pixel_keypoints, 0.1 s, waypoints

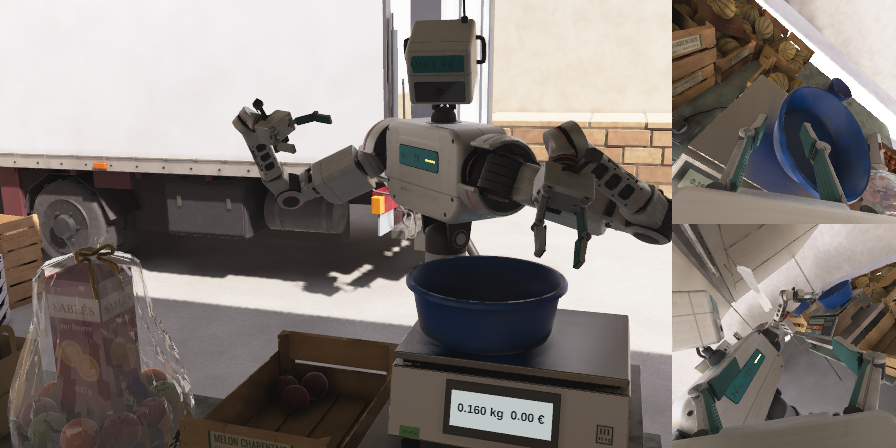R -63 -245 2009, 74 20 -64, -62 58 -53, 144. L 392 48 1291, -23 77 -59, -96 -29 -1, 58. Camera 657, -3 -97 -24

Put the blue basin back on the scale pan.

R446357500496342501456389499 L725422522700486524744505524
